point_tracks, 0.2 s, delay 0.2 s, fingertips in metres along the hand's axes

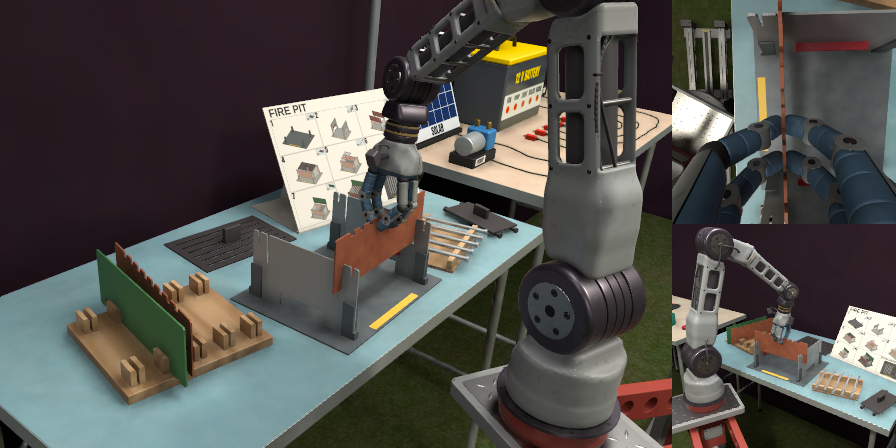R 85 -5 1224, -17 94 29, -81 -30 50, 0, tips 18 -6 146, 18 6 146, -18 6 146, -18 -6 146. Base. Camera 681, 6 -90 -42
0: (395.5, 155.3, 1.190)
1: (387.2, 221.9, 1.219)
2: (377.8, 218.6, 1.229)
3 thumb: (0.018, -0.006, 0.146)
4 index: (0.018, 0.006, 0.146)
5 middle: (-0.018, 0.006, 0.146)
6 ring: (-0.018, -0.006, 0.146)
base: (0.000, 0.000, 0.000)

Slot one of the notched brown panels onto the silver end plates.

0: (393.9, 171.4, 1.203)
1: (385.7, 236.8, 1.232)
2: (376.4, 233.5, 1.242)
3 thumb: (0.018, 0.020, 0.129)
4 index: (0.018, -0.033, 0.115)
5 middle: (-0.018, -0.032, 0.116)
6 ring: (-0.018, 0.031, 0.118)
